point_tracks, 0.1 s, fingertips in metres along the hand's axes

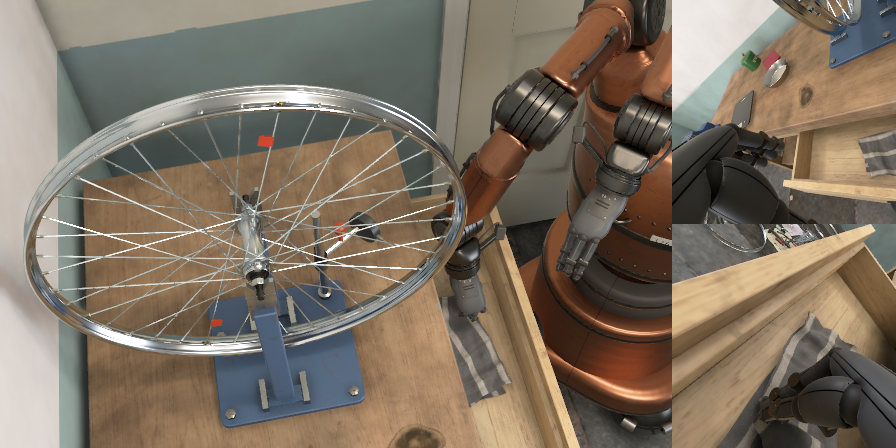R 257 159 1670, 5 35 94, 23 91 -35, 0, tips 13 34 106, 19 39 104, 7 43 107, -9 36 47. L 372 31 1343, 5 55 83, 57 -70 43, 81, tips 13 10 103, 18 -89 104, 3 -89 105, -11 -90 102. Camera 2245, -5 -55 -83
0: (476.3, 288.8, 1.557)
1: (468.3, 301.3, 1.673)
2: (471.2, 311.2, 1.666)
3 thumb: (0.013, 0.034, 0.106)
4 index: (0.019, 0.039, 0.104)
5 middle: (0.007, 0.043, 0.107)
6 ring: (-0.009, 0.036, 0.047)
10: (592.6, 198.6, 1.243)
11: (591.7, 220.6, 1.364)
12: (561.9, 267.0, 1.321)
13 thumb: (0.013, 0.010, 0.103)
14 index: (0.018, -0.089, 0.104)
15 middle: (0.003, -0.089, 0.105)
16 ring: (-0.011, -0.090, 0.102)

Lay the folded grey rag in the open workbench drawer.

0: (477.4, 289.6, 1.556)
1: (469.6, 302.0, 1.672)
2: (472.4, 311.9, 1.665)
3 thumb: (0.014, 0.053, 0.100)
4 index: (0.018, 0.034, 0.102)
5 middle: (0.005, 0.033, 0.102)
6 ring: (-0.008, 0.036, 0.047)
10: (592.7, 198.7, 1.243)
11: (591.7, 220.6, 1.364)
12: (562.0, 267.1, 1.321)
